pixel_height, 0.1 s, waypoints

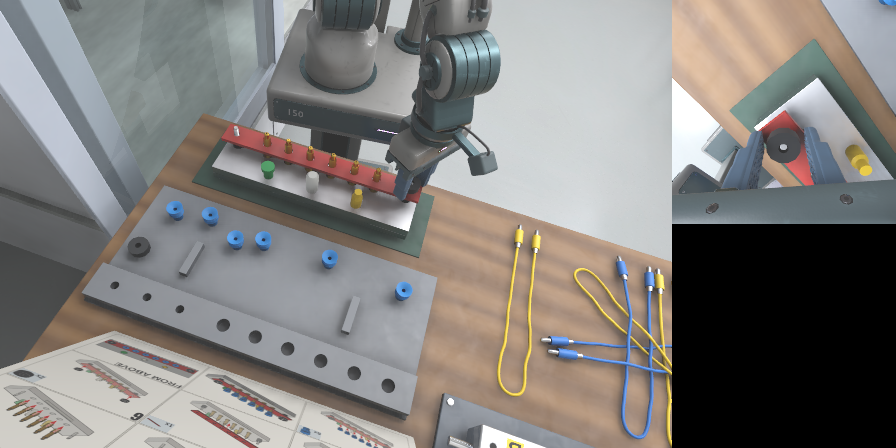R 167 521 401, 0 100 0, -80 1 -60, 37. Camera 588, 8 85 52, 100 -9 0

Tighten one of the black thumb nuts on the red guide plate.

R411183067500443499500
